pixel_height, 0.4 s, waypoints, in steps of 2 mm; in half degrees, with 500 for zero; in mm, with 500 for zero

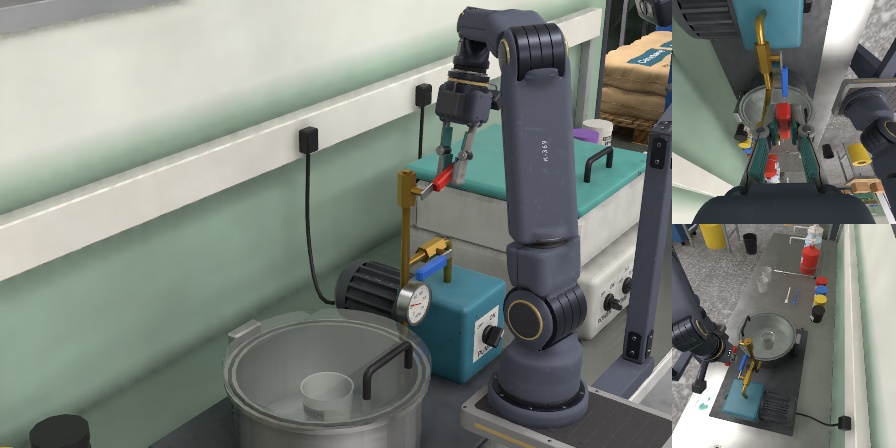R 173 513 1395, -16 97 -20, 79 1 -62, 14. Camera 1716, 0 39 92, 100 1 0

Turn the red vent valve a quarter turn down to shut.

R451185591477500518495
